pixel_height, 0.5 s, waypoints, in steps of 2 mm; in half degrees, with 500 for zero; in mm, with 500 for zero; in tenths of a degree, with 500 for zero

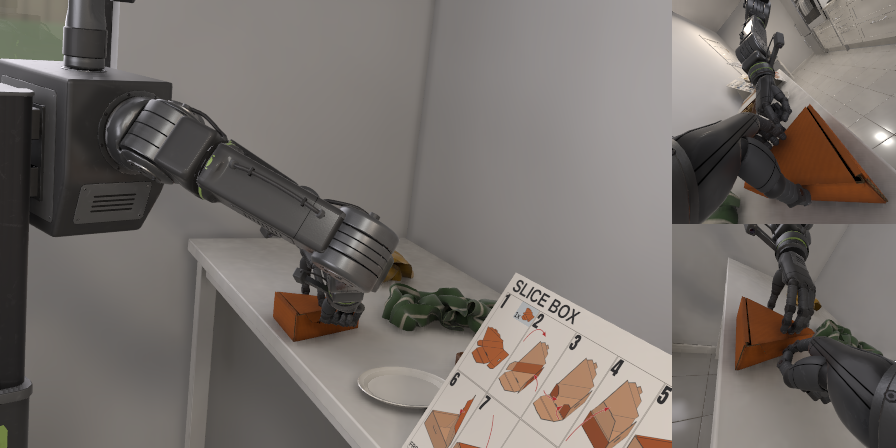R 42 579 1593, -21 96 17, 27 -11 96, 0, tips 28 66 80, 23 91 103, 5 34 53, -8 32 49, -19 32 46. L 15 553 1707, 10 97 -21, -42 23 88, 69, tips 13 2 105, 18 -80 106, 3 -80 105, -10 -80 102, -23 -81 89. Base. Camera 1469, 2 23 97, 99 -10 0

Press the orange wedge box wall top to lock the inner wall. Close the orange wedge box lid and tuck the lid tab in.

R324331445500500500500t499500500i502502500m500500500r500500500l500500500 L314299457505500502498t500499500i500500500m500501501r500500500l500500500 B500500500
